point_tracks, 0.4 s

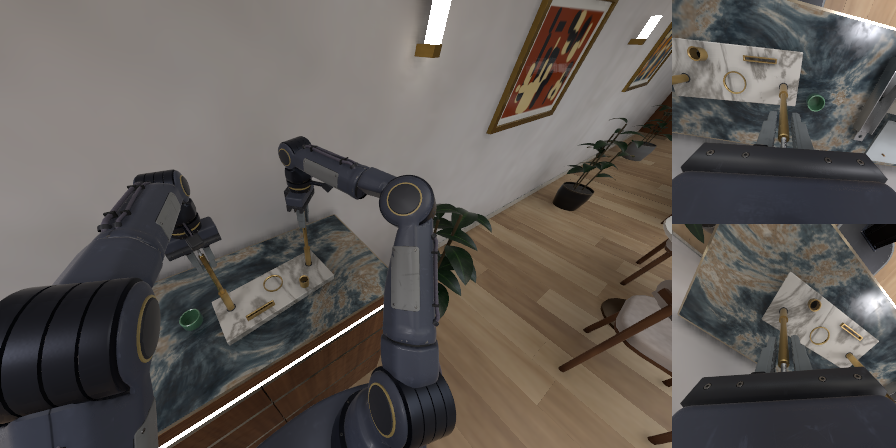R -102 -10 710, 0 76 64, -23 63 -75, 20. L -332 105 574, 0 77 64, -78 40 -48, 20. Base. Camera 687, 0 -76 -65
0: (299.1, 187.1, 0.633)
1: (304.9, 216.1, 0.725)
2: (300.6, 224.0, 0.695)
10: (185.3, 228.8, 0.497)
11: (196.8, 267.7, 0.564)
12: (213.5, 260.1, 0.584)
base: (0.000, 0.000, 0.000)

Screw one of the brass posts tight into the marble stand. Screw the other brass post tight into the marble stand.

0: (298.8, 187.0, 0.633)
1: (299.3, 216.8, 0.722)
2: (306.4, 223.0, 0.698)
10: (185.4, 228.9, 0.497)
11: (201.9, 270.2, 0.559)
12: (208.6, 257.9, 0.589)
